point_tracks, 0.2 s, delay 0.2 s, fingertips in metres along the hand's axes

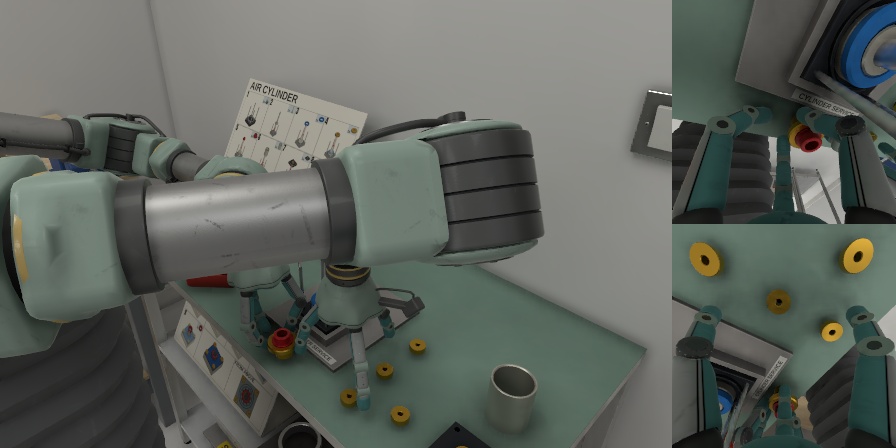R 21 196 728, 3 87 50, -75 35 -55, 142, tips 0 -82 147, 71 41 147, -67 40 148. L -103 170 788, 15 93 34, 98 -18 5, 35, tips 0 25 147, 21 -12 147, -22 -14 147. Base. Camera 566, -3 -86 -50
0: (347.6, 290.9, 0.668)
1: (387.4, 329.7, 0.773)
2: (306.2, 384.6, 0.683)
3 thumb: (0.000, -0.082, 0.147)
4 index: (0.071, 0.041, 0.147)
5 middle: (-0.067, 0.040, 0.148)
10: (255.4, 261.6, 0.747)
11: (287.8, 325.9, 0.789)
12: (254.0, 332.3, 0.787)
13 thumb: (0.000, 0.025, 0.147)
14 index: (0.021, -0.012, 0.147)
15 middle: (-0.022, -0.014, 0.147)
base: (0.000, 0.000, 0.000)

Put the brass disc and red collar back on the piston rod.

0: (347.1, 290.2, 0.668)
1: (386.9, 329.1, 0.774)
2: (305.5, 383.7, 0.684)
5 middle: (-0.080, 0.044, 0.143)
10: (255.7, 261.7, 0.746)
11: (287.7, 326.2, 0.788)
12: (255.1, 332.4, 0.786)
13 thumb: (0.000, 0.025, 0.146)
14 index: (0.022, -0.012, 0.147)
15 middle: (-0.021, -0.009, 0.146)
